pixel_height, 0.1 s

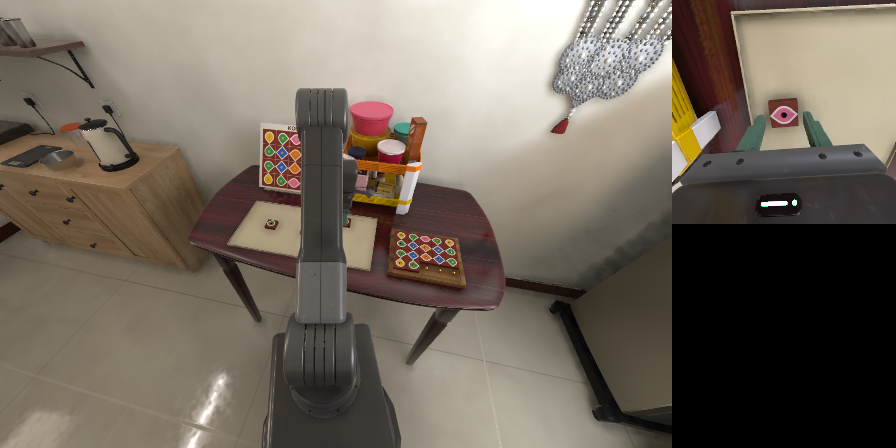R 39 692 717, 0 100 0, -16 0 -99, 54. Base. Camera 734, 0 71 70, 100 0 0

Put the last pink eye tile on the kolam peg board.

R345218035 B500500500
